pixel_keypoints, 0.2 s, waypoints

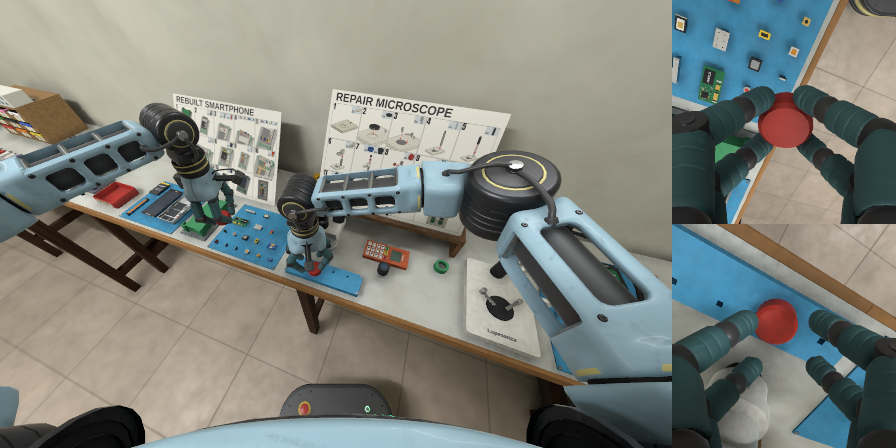R -65 94 574, 0 64 77, -98 13 -11, 32, tips 19 -24 131, 19 24 131, -19 24 131, -19 -24 131. L -281 -22 551, 1 64 77, 3 77 -64, 11, tips 20 13 130, 19 -14 131, -19 -15 130, -19 17 131. Base. Head 0 50. Camera 1368, 0 -64 -77

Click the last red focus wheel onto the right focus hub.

R470511500483551499466556500i500500500m500500500r500501500 L363427500385489506388481494t498492497i500516493m500515493r500484493 B500500500 E499500
